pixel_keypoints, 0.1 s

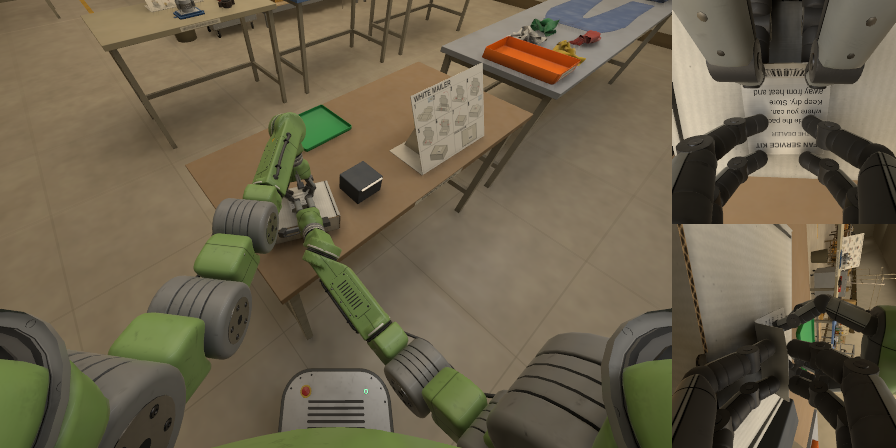R -103 -56 810, -28 -51 81, -11 -82 -56, 9, tips 18 -15 146, 18 10 144, -18 11 144, -18 -12 145. L -125 -100 865, 0 56 83, -95 25 -17, 28, tips 19 23 147, 18 -22 147, -18 -23 146, -18 22 146. Base. Head 0 55. Camera 745, 0 -57 -82

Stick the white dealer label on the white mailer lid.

R474500499468476496466467502t500506498i500497499m500496498r500506498 L459419509454461506471455508t500501500i500490503m500500500r500502501 B500500500 E500500
